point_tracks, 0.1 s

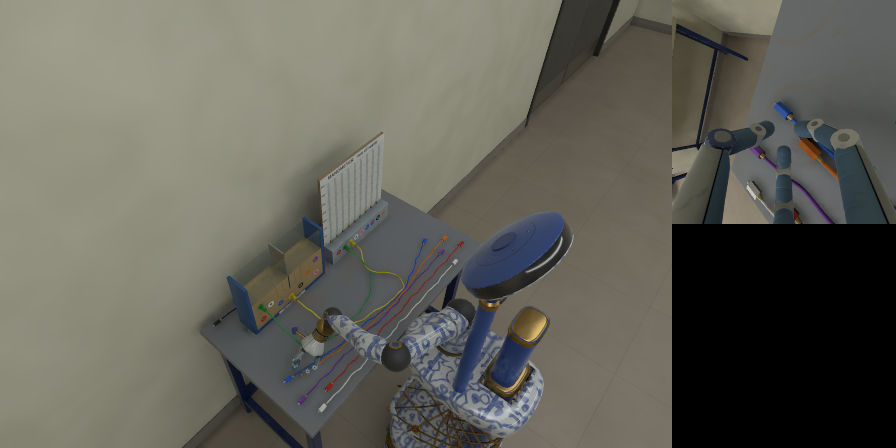R -143 547 1844, -52 81 28, 62 13 77, 27, tips 0 -21 147, 19 11 146, -19 11 146. Base. Camera 1768, -3 -69 -72
0: (313.6, 342.4, 1.810)
1: (293.7, 366.1, 1.825)
2: (302.0, 364.8, 1.862)
3: (0.000, -0.021, 0.147)
4: (0.019, 0.011, 0.146)
5: (-0.019, 0.011, 0.146)
base: (0.000, 0.000, 0.000)

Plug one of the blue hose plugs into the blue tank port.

0: (309.7, 346.5, 1.817)
1: (289.8, 370.0, 1.832)
2: (298.2, 368.7, 1.868)
